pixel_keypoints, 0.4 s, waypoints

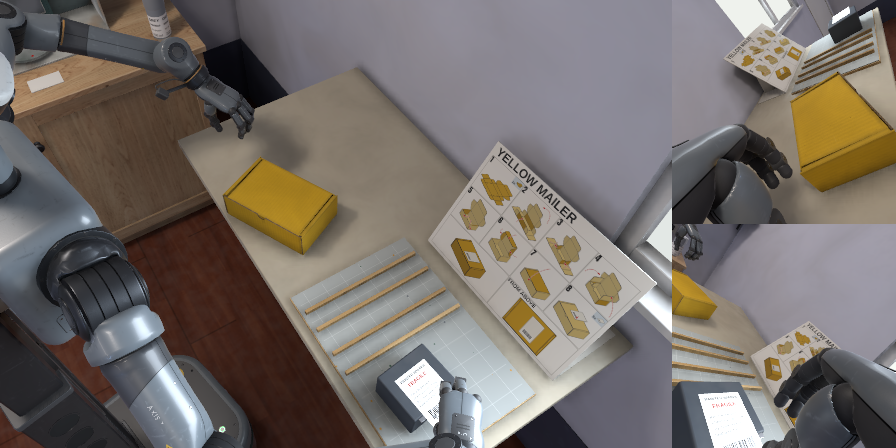R 189 318 986, 8 25 96, 21 -95 23, 34, tips 17 21 124, 26 72 125, 6 72 125, -13 40 67. L -262 -235 1438, 9 61 79, -95 -20 25, 47, tips 16 -14 123, 26 -78 124, 6 -78 125, -15 -79 121. Base. Camera 2019, 0 -59 -81

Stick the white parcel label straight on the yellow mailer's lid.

R606845531601821539606777522t500500500i500500500r500500500 L383301500383354499406361501t500500500i500500500r500500500 B500500500
